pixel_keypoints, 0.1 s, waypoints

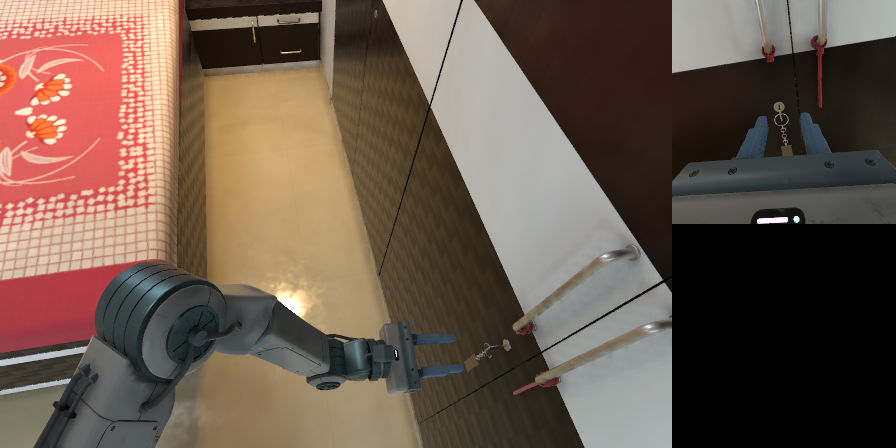R 204 229 713, 99 -3 13, 9 87 -49, 40. Camera 1644, 4 -54 -84

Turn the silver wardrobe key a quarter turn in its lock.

R557704516617665514628716512
